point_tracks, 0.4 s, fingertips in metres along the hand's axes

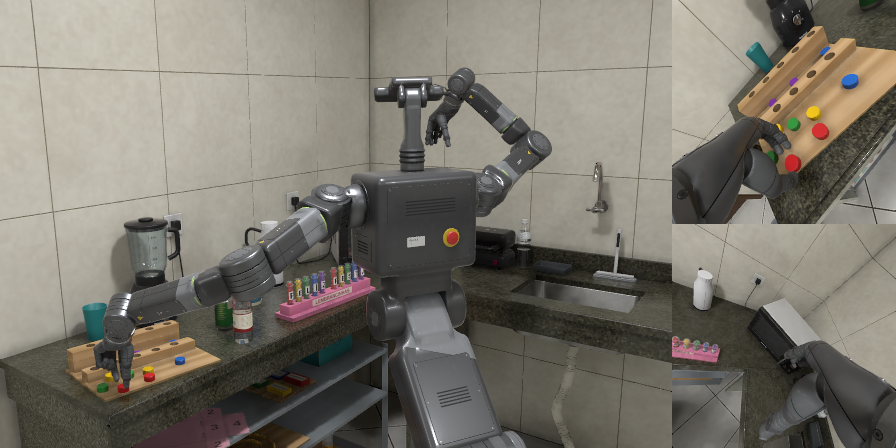R 339 -270 2063, 2 98 19, -40 -17 90, 96, tips 15 -12 123, 21 106 124, 4 106 125, -13 107 122, -28 104 102. L -508 369 1483, 2 98 19, 57 15 -81, 34, tips 15 -22 125, 24 -71 126, 6 -71 126, -10 -40 66, -22 -39 60. Base. Camera 681, -1 -98 -19
0: (437.7, 104.8, 2.040)
1: (446.9, 142.5, 2.011)
2: (427.9, 140.7, 2.115)
3 thumb: (0.015, -0.012, 0.123)
4 index: (0.021, 0.106, 0.124)
5 middle: (0.004, 0.106, 0.125)
6 ring: (-0.013, 0.107, 0.122)
7 little: (-0.028, 0.104, 0.102)
10: (117.7, 329.8, 1.460)
11: (125.4, 381.5, 1.461)
12: (118.8, 373.6, 1.505)
13 thumb: (0.015, -0.022, 0.125)
14 index: (0.024, -0.071, 0.126)
15 middle: (0.006, -0.071, 0.126)
16 ring: (-0.010, -0.040, 0.066)
17 little: (-0.022, -0.039, 0.060)
base: (0.000, 0.000, 0.000)

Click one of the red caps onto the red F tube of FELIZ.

10: (118.1, 336.0, 1.464)
11: (125.8, 387.5, 1.465)
12: (119.2, 379.5, 1.509)
14 index: (0.024, -0.072, 0.126)
17 little: (-0.021, -0.039, 0.060)
